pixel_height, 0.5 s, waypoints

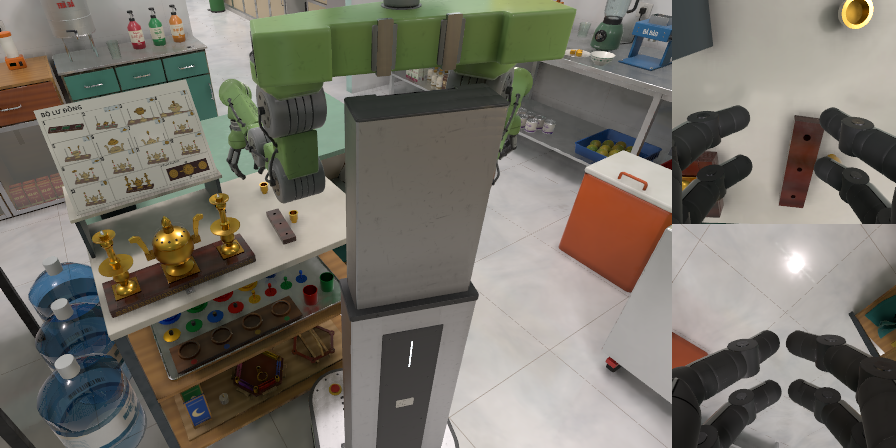R 493 695 1267, 6 97 24, -97 0 23, 3, tips 19 -10 146, 18 10 146, -18 10 147, -18 -10 147. L -301 741 1260, 3 100 -5, 85 0 53, 44, tips 19 30 146, 18 -30 147, -18 -29 147, -18 29 146. Base. Camera 901, -2 61 79, 100 3 0

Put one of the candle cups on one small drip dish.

R496150206500500500501t500500500i500500500m500500500r500500500 L258171105506577501501t499501500i500500500m500500500r500501500 B500500500
